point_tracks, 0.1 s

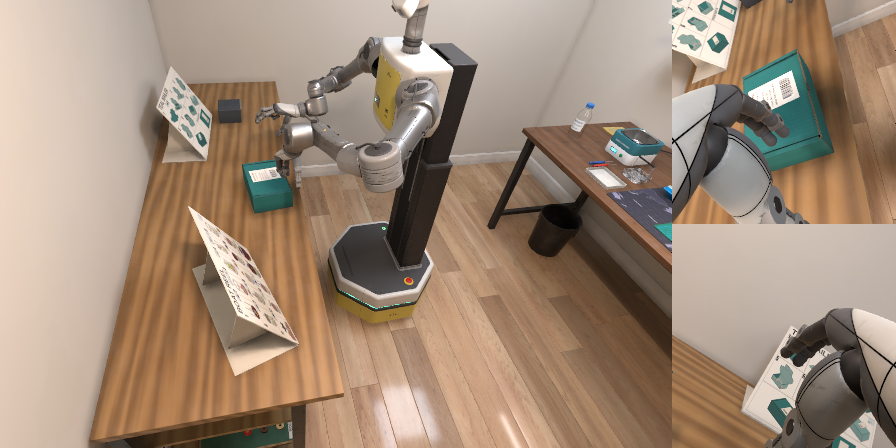R -288 -413 1633, -70 61 38, -69 -41 -60, 96, tips 9 -5 134, 26 107 135, 7 107 135, -11 44 72. L -157 -162 1360, 4 80 60, 58 47 -67, 85, tips 10 0 134, 26 -101 136, 7 -101 135, -11 -43 71. Base. Camera 1022, 6 -72 -69
0: (286.0, 106.1, 1.588)
1: (278.3, 133.9, 1.668)
2: (256.8, 118.6, 1.598)
3: (0.009, -0.005, 0.134)
4: (0.026, 0.107, 0.135)
5: (0.007, 0.107, 0.135)
6: (-0.011, 0.044, 0.072)
10: (287.1, 146.7, 1.288)
11: (298.6, 183.6, 1.325)
12: (283.9, 171.9, 1.395)
13: (0.010, 0.000, 0.134)
14: (0.026, -0.101, 0.136)
15: (0.007, -0.101, 0.135)
16: (-0.011, -0.043, 0.071)
base: (0.000, 0.000, 0.000)

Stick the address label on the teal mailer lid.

done
